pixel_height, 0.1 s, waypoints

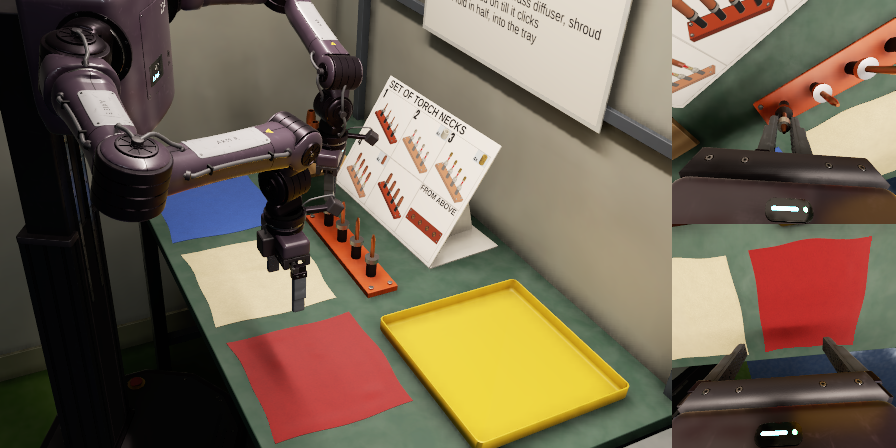R -61 809 1053, 0 100 0, 41 0 -91, 110. L 16 871 1474, 0 100 0, -18 0 -98, 17. Base. Camera 970, 2 54 84, 100 -3 0

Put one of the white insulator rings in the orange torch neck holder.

R284283161 L329194091500501500497 B501500500
